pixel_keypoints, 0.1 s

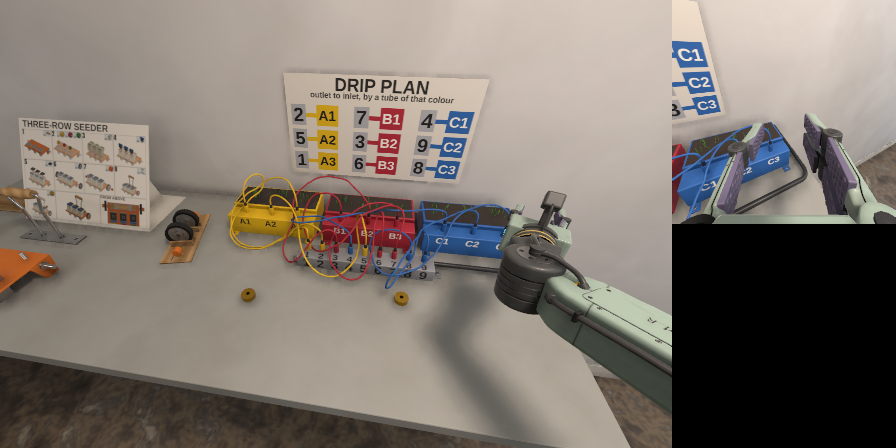R 386 -14 561, 57 -34 75, 82 35 -46, 50. Base. Head 9 38. Camera 550, 0 -79 -62

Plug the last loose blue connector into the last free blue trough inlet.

R704544426679500451723519454 B500500500
